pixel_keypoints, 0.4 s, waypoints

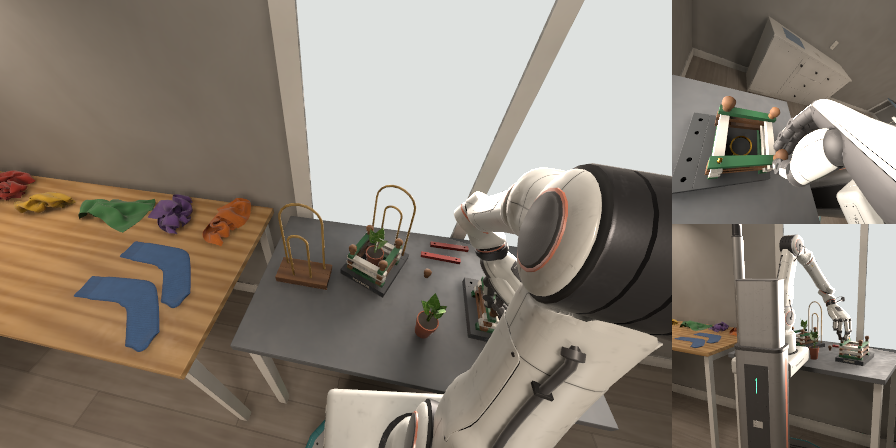R 424 218 700, 1 71 70, 71 49 -50, 15, tips 21 49 176, 34 83 178, 8 89 177, -14 57 88, -30 57 79. Base. Camera 791, 0 -71 -70

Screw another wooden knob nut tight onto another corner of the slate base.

R682584500658617497662628502t502519494i498491497m500491497r499501494l500501495 B500500500
